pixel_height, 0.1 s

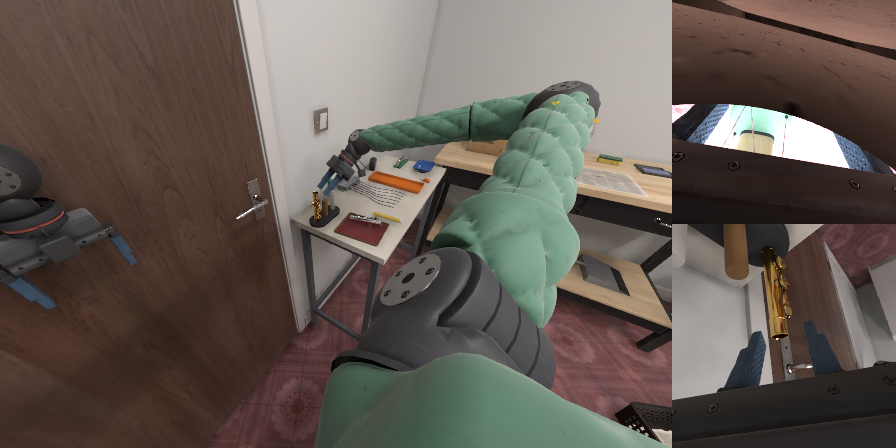R -43 397 742, -63 72 -30, 45 2 -89, 42. L -455 334 273, 0 100 0, 56 0 83, 110. Camera 555, 0 60 80, 100 0 0

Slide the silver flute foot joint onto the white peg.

R334185169512488500500 L091277220
